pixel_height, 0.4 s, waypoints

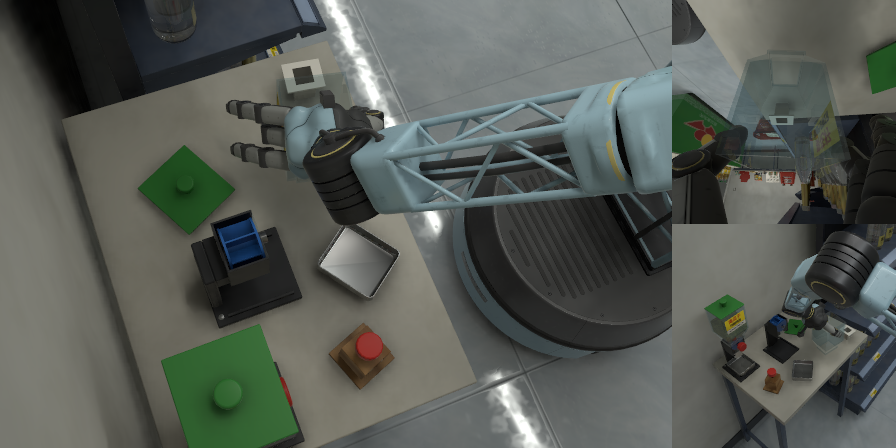R 45 935 472, -10 77 63, -99 0 -16, 94, tips 0 -61 176, 30 114 165, 0 56 179, -30 112 167. Camera 1075, 7 94 32, 100 -8 0

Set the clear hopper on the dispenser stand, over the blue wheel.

R315118145500500500485t500526498i500487508m500465494r500487508
